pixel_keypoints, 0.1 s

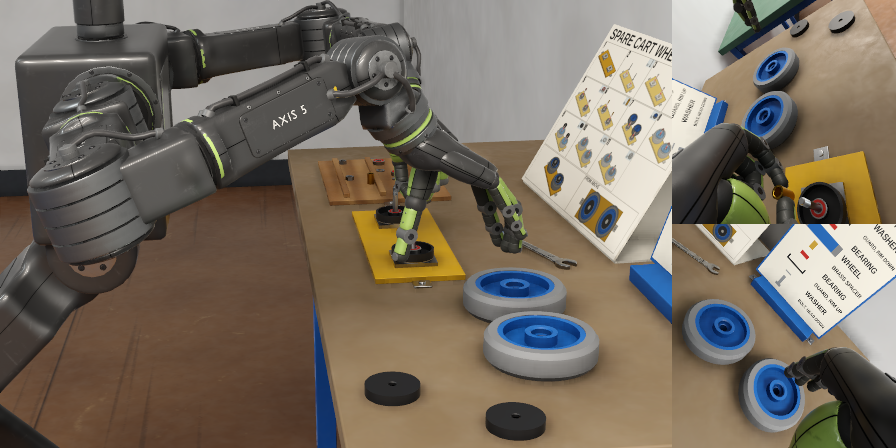R 124 21 1161, 2 95 30, 94 -12 32, 96, tips 15 -12 123, 21 106 124, 4 106 125, -13 107 122, -28 104 102. L 107 -26 1468, 2 96 29, -46 -25 85, 1, tips 17 -34 106, 19 -56 108, 6 -45 63, -10 -42 56, -22 -42 51. Base. Camera 508, -2 -95 -31

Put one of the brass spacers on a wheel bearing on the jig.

R617364500 L578354503575481501581486504t501492497i501508495m500500500r500500500l501501501 B500500500
